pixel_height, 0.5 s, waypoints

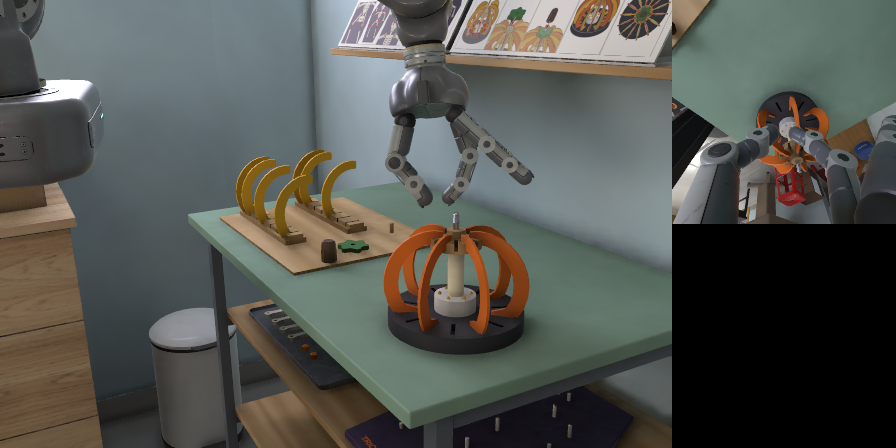R 137 248 980, 7 98 -21, 97 -11 -22, 12, tips 0 -19 176, 30 124 158, 0 17 178, -30 123 159. Base. Camera 414, -1 29 96, 100 3 0

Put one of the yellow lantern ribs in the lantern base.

R344163180513554494501t500500500i500501499m500499500r500502498 B500500500
